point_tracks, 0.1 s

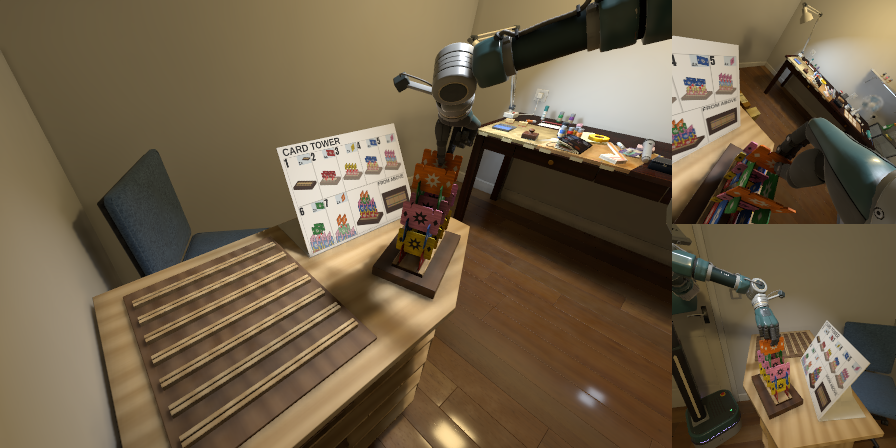R 245 -151 696, 1 79 61, 56 -51 65, 0, tips 15 40 124, 24 52 125, 6 53 125, -10 43 56, -22 42 51. Base. Camera 544, 2 -83 -56
0: (453.8, 103.1, 0.623)
1: (440.4, 158.8, 0.690)
2: (443.3, 155.5, 0.703)
3: (0.015, 0.040, 0.124)
4: (0.024, 0.052, 0.125)
5: (0.006, 0.053, 0.125)
6: (-0.010, 0.043, 0.056)
7: (-0.022, 0.042, 0.051)
base: (0.000, 0.000, 0.000)

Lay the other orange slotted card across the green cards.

0: (453.6, 106.1, 0.626)
1: (440.3, 161.2, 0.693)
2: (443.2, 157.9, 0.706)
3: (0.019, 0.053, 0.119)
4: (0.022, 0.046, 0.123)
5: (0.005, 0.047, 0.122)
6: (-0.010, 0.043, 0.055)
